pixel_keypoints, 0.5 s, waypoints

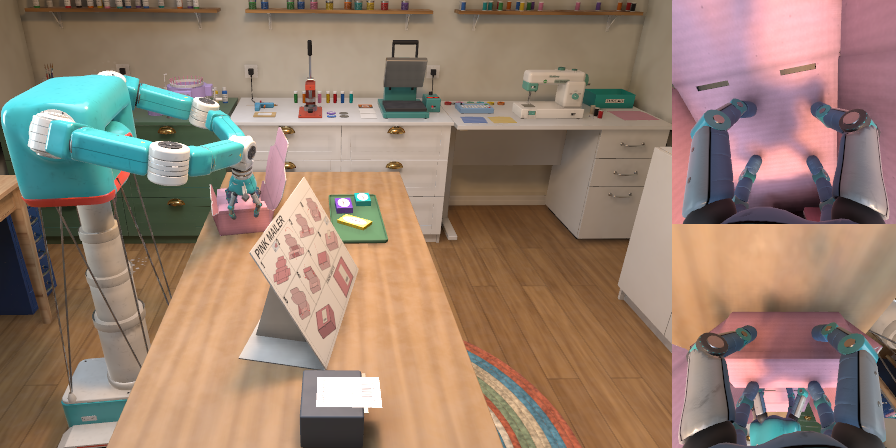R -286 -49 1705, -7 77 63, -85 -38 37, 83, tips 0 -46 123, 47 0 123, 0 50 122, -53 0 123. L -306 -54 1860, -1 90 43, 67 -31 67, 80, tips 0 46 123, 46 0 123, 0 -47 123, -48 0 123. Base. Camera 773, 1 -90 -43

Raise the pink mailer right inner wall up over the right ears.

R407432501419486502398472498t500500500i500500500m500479499r518500499 L408425501419469499400481502t500500500i495500501m500502500r505500501 B500500500
